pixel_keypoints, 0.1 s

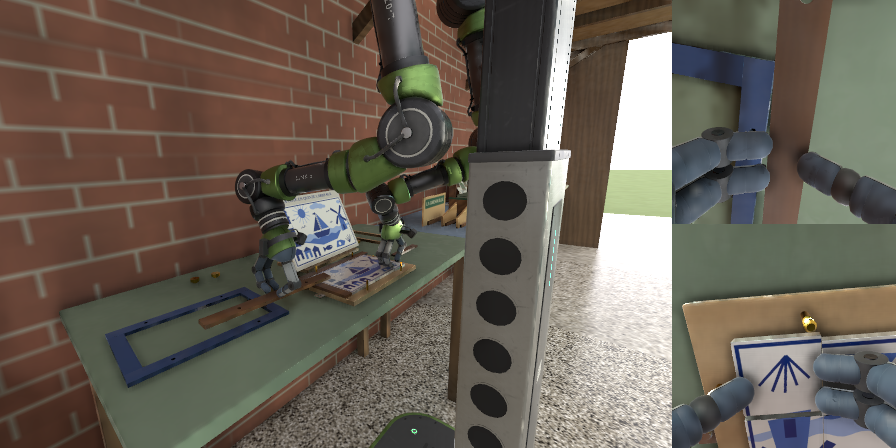R 184 131 977, 4 98 20, -65 18 -74, 36, tips 0 -27 129, 12 26 131, -12 26 131. L -132 154 659, -9 96 25, 75 23 -62, 15, tips 0 17 129, 12 -15 131, -12 -16 131. Base. Camera 358, -3 -98 -21

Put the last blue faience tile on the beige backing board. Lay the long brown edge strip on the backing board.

R555505500561554506550563494t500489501i500506500m500506500 L441526500442606507436601493t500479485i500517491m500517490 B500500500
